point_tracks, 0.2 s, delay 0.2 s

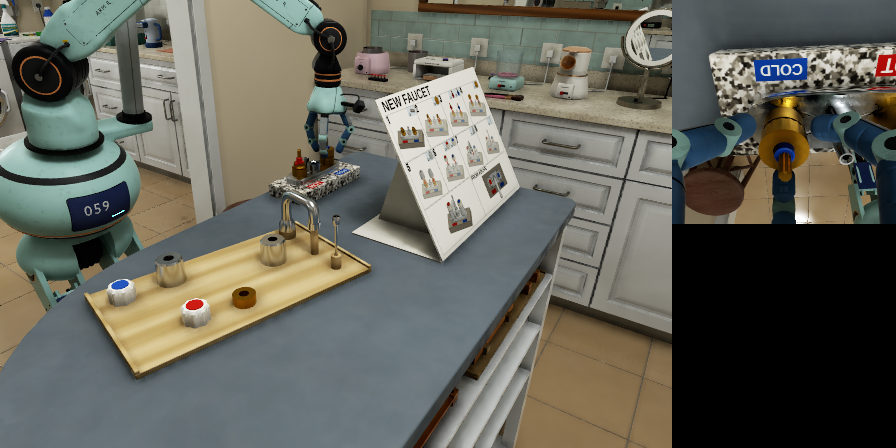R -22 -181 1193, -2 90 44, -93 15 -34, 45, tips 0 -31 146, 25 16 146, -27 15 146. Camera 1292, 0 -89 -45
0: (326.5, 97.1, 1.140)
1: (338.4, 146.2, 1.204)
2: (313.1, 148.8, 1.182)
3: (0.000, -0.031, 0.146)
4: (0.025, 0.016, 0.146)
5: (-0.027, 0.015, 0.146)

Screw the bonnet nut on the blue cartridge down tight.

0: (326.5, 97.2, 1.140)
1: (335.8, 144.8, 1.215)
2: (315.5, 150.5, 1.171)
3: (0.000, -0.032, 0.146)
4: (0.027, 0.016, 0.146)
5: (-0.028, 0.015, 0.146)
